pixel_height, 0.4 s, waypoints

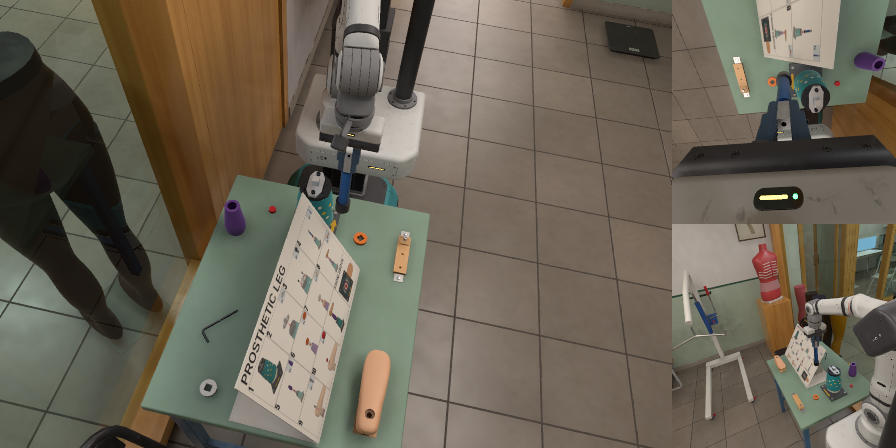R 71 750 655, 0 100 0, -98 0 22, 14. Base. Camera 1105, 5 82 56, 100 -6 0

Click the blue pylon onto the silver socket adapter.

R315136373500499501486
